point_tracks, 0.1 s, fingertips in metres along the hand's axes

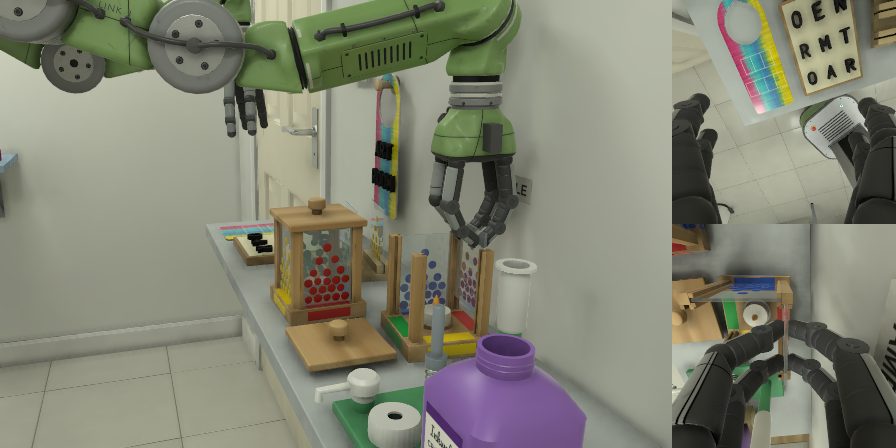R 163 9 743, 2 97 26, 97 -9 24, 0, tips 18 -4 147, 18 9 146, -18 7 147, -18 -6 146. L -165 -186 1157, 9 97 24, -3 24 -97, 126, tips 18 74 147, 18 -74 147, -18 -74 147, -18 74 147. Camera 333, 1 -97 -25
0: (473.2, 131.4, 0.712)
1: (462.0, 231.5, 0.741)
2: (477.1, 230.0, 0.746)
3 thumb: (0.018, -0.004, 0.147)
4 index: (0.018, 0.009, 0.146)
5 middle: (-0.018, 0.007, 0.147)
6 ring: (-0.018, -0.006, 0.146)
10: (239.3, 59.3, 1.129)
11: (240.7, 128.2, 1.086)
12: (253.6, 121.7, 1.228)
13 thumb: (0.018, 0.074, 0.147)
14 index: (0.018, -0.074, 0.147)
15 middle: (-0.018, -0.074, 0.147)
16 ring: (-0.018, 0.074, 0.147)

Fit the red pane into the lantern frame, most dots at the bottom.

0: (471.6, 146.5, 0.716)
1: (461.2, 245.5, 0.745)
2: (476.1, 243.8, 0.750)
3 thumb: (0.018, 0.008, 0.141)
4 index: (0.018, -0.010, 0.137)
5 middle: (-0.018, -0.011, 0.138)
6 ring: (-0.018, 0.010, 0.138)
10: (239.3, 59.3, 1.129)
11: (240.7, 128.2, 1.086)
12: (253.6, 121.8, 1.228)
